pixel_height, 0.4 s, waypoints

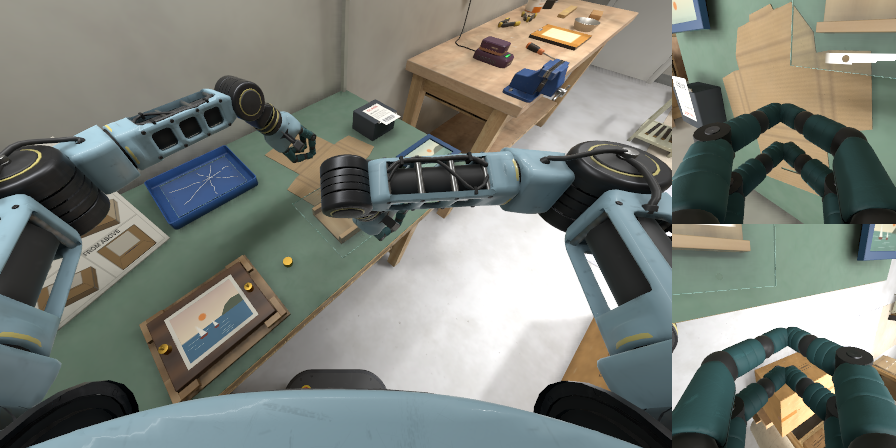R 110 420 303, 44 82 36, 62 -57 53, 0, tips 19 -2 130, 19 7 131, -19 5 131, -19 -4 131. L -79 421 527, 44 82 37, -62 57 -53, 0, tips 19 2 129, 19 -7 131, -19 -5 131, -19 4 131. Base. Head 0 55. Camera 577, 0 82 57, 100 0 0

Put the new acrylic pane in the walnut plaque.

R377242052501501500500t500529477i500457459m500458460r500542459 L307177051501501500500t500471477i500542461m500543458r500457458 B500500500 E500499
